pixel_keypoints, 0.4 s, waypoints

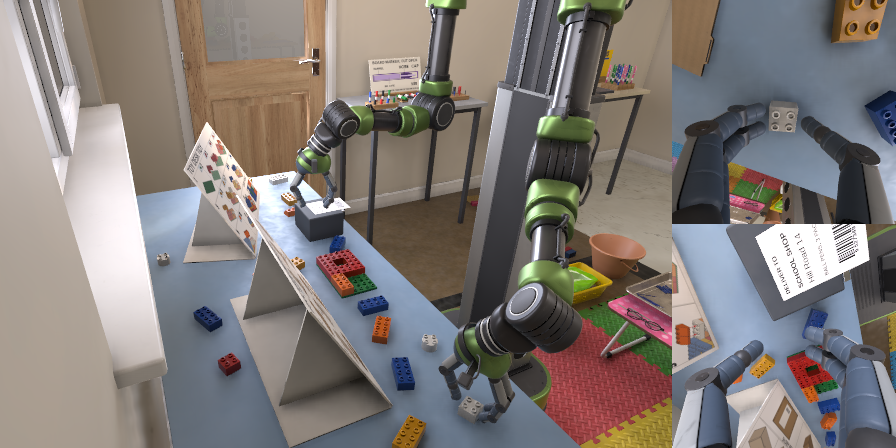R -59 -62 1225, -1 88 48, 100 -4 9, 46, tips 0 -32 145, 12 31 146, -12 31 147. L 232 304 771, -1 88 48, -76 -31 57, 38, tips 0 28 145, 12 -28 146, -12 -27 146. Base. Camera 660, 1 -88 -47

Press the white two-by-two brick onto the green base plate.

R477403500t500501499i500499500m500500500 L644686504619753501647777505t500494500i500504501m500505500
